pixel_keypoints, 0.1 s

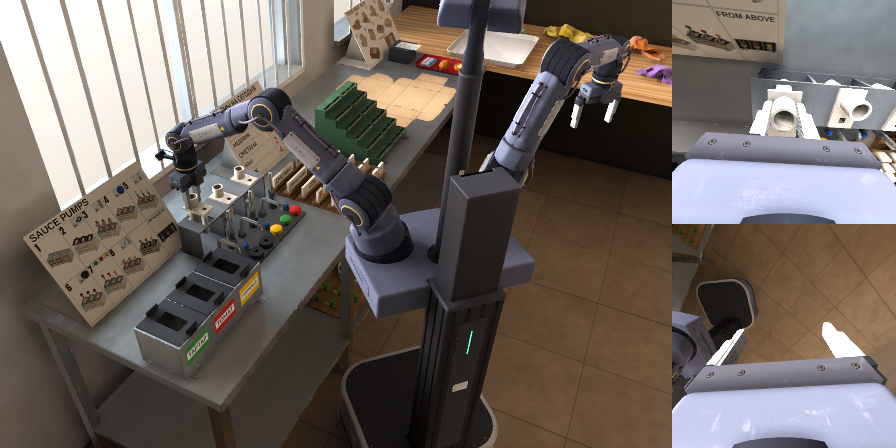R 771 -312 1783, 0 79 62, 95 -19 24, 110. L -437 -69 1803, 0 78 62, 47 -55 69, 33. Base. Camera 1232, 0 -79 -62

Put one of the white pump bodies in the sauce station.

R764289500734349500771340500 L348394480358439479349450483 B500500500
